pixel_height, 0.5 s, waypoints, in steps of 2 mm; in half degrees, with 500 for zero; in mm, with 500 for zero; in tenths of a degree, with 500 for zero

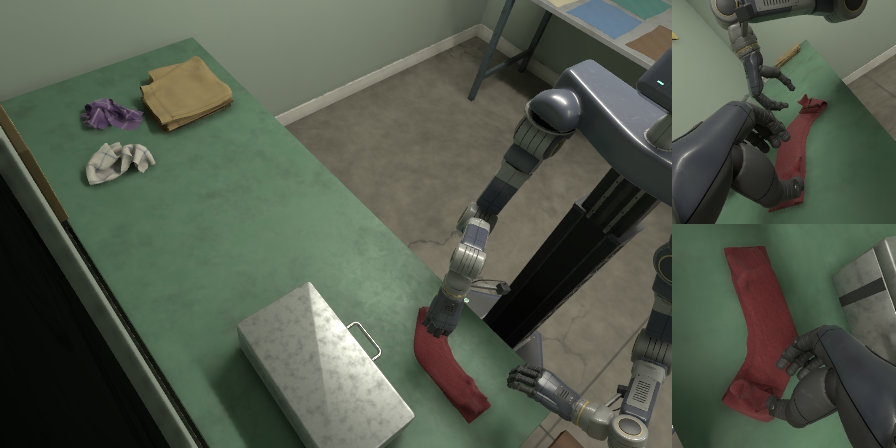R 397 1145 551, 12 93 36, -28 37 -88, 34, tips 15 22 124, 21 71 125, 4 72 126, -12 72 121, -28 74 109. L 569 1129 378, -31 90 32, 63 44 -64, 45, tips 15 -17 124, 21 -77 125, 4 -77 125, -13 -77 121, -28 -79 109. Base. Camera 2041, 8 80 59, 100 -10 0

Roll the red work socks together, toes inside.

R447301453449500516505t500497500i500503500m500502500r500502500l500503500 L524383456500500500499t500500500i500500500m500500500r500500500l500500500
